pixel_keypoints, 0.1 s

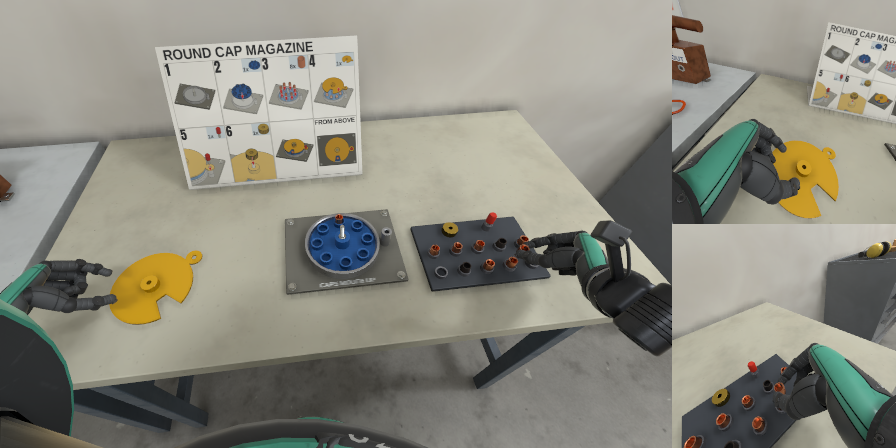R 342 45 561, -45 4 89, 76 -52 40, 3, tips 14 33 124, 16 58 126, 6 44 69, -10 40 60, -21 40 54. L -387 103 525, 61 16 77, 52 65 -55, 27, tips 15 -18 125, 15 -76 126, 6 -43 74, -10 -40 66, -21 -39 60. Base. Head 13 49. Camera 532, -1 -63 -77

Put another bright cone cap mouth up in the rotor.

R735539496658539499664530495t501511497i502488496m500500497r500501497l500500499 L167589501271604503268576498i500500500m500500500r500500500l500500500 B500500500
